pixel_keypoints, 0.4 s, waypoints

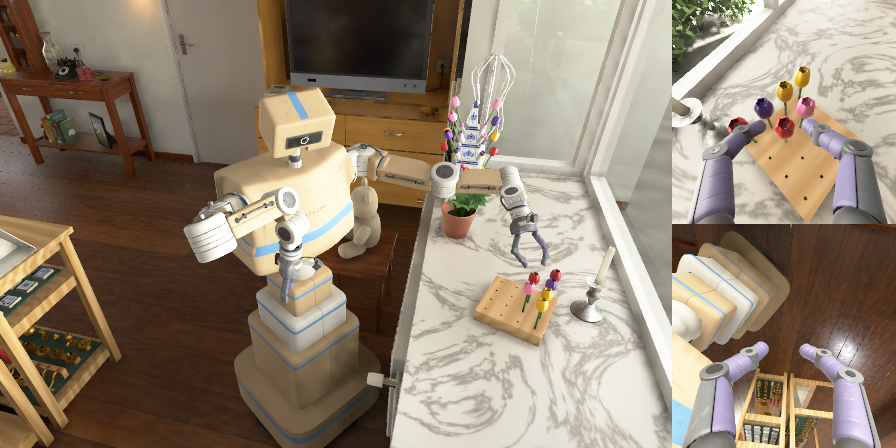R -136 191 1274, -11 78 62, -18 60 -78, 36, tips 0 -27 146, 0 26 147. L 624 120 1419, 17 95 -27, -98 13 -14, 42, tips 0 29 146, 0 -29 147. Base. Camera 1110, -2 -83 -56

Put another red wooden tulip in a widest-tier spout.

R453553500454591497449608503t500499500i500500500 L685524512685581512706575512t500500500i500499500 B500500500
